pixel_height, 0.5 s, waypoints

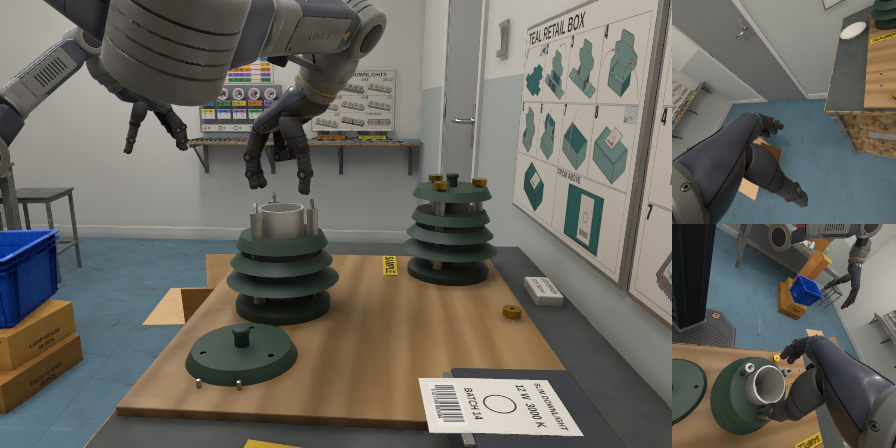R -81 119 717, 1 100 0, -81 0 59, 73, tips 15 3 124, 24 90 126, 7 90 125, -10 41 65, -22 39 59. L -383 102 1081, 0 100 0, -79 0 -62, 96, tips 15 12 123, 21 -106 124, 4 -106 125, -13 -107 122, -28 -104 102. Base. Camera 321, 0 25 97, 100 0 0

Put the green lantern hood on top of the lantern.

R273181206500513500477t500513500i500488500m499487500r500500500l500500500 L156145219500500500500 B500500500
